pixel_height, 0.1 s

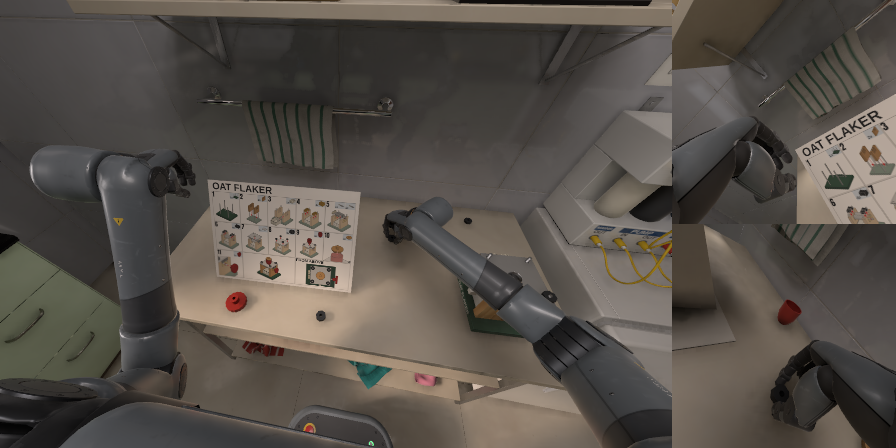R 191 608 511, 0 100 -1, -40 1 92, 9, tips 14 27 123, 25 62 125, 6 44 70, -13 41 62. L -345 332 430, -5 94 34, 9 34 -94, 14, tips 16 -31 123, 25 -62 124, 6 -62 124, -13 -40 66. Base. Camera 649, 0 73 68, 100 0 0

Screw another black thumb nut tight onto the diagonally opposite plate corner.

R405236069500492500491t506521494i498481492m500500498r500500497 L185185317500500500501t500501500i500500500m500500500r500500500 B500500500
